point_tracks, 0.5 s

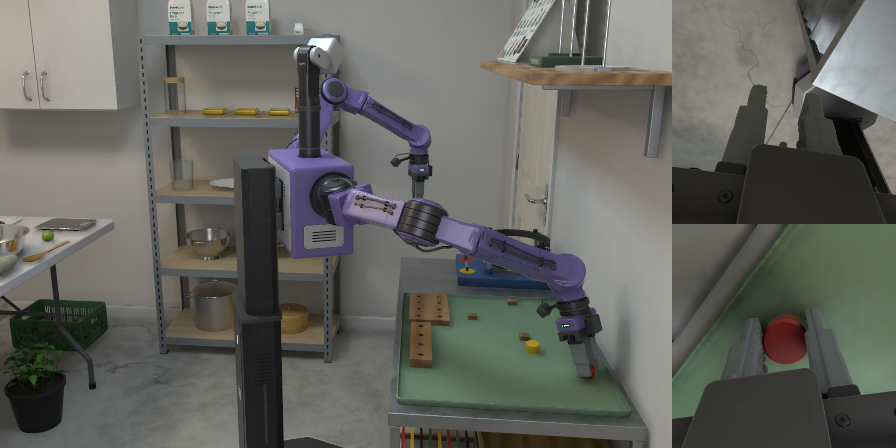R 550 313 1481, 24 97 -1, -73 17 -66, 33. L 284 -90 2368, 0 97 25, 15 25 -96, 27. Base. Camera 705, 0 -97 -25
0: (574.4, 313.2, 1.483)
1: (593.4, 363.1, 1.499)
2: (581.7, 370.6, 1.464)
10: (417.6, 162.9, 2.337)
11: (418.4, 198.5, 2.345)
12: (414.9, 195.6, 2.390)
base: (0.000, 0.000, 0.000)

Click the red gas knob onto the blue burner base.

0: (558.9, 286.7, 1.542)
1: (576.2, 334.9, 1.558)
2: (568.2, 340.6, 1.528)
10: (417.5, 162.9, 2.338)
11: (418.3, 198.5, 2.345)
12: (414.8, 195.6, 2.390)
